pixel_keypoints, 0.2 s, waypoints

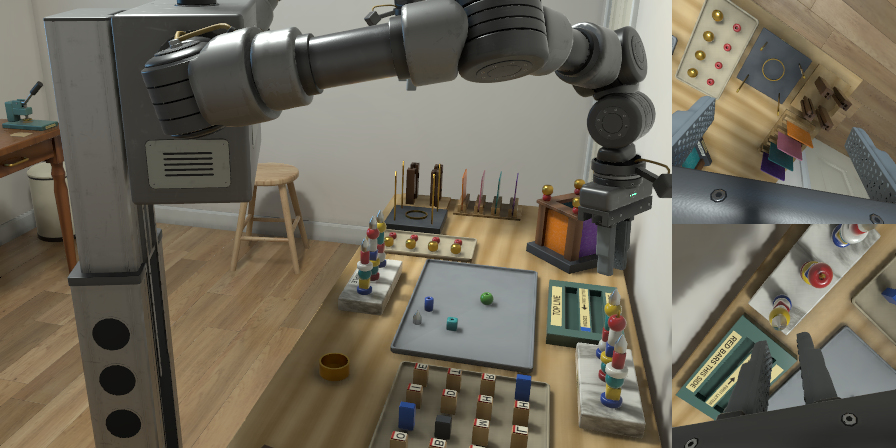R 396 56 996, 6 95 30, -79 23 -57, 23. L 157 -317 1527, 0 93 36, -6 -36 93, 110. Camera 592, 0 -93 -36

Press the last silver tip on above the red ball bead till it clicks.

R742422521749536518734548515 L571200500565277500574292500
